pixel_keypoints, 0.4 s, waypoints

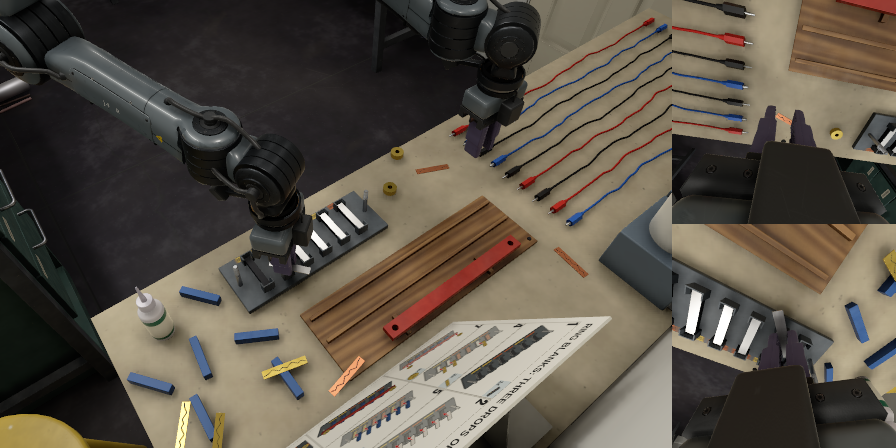R -80 59 774, 0 60 80, -25 78 -58, 11. L 249 -138 863, 1 61 79, -80 48 -36, 22. Base. Camera 710, 0 -60 -80

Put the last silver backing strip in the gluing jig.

R420480506435544500426556511 L659295500 B500500500
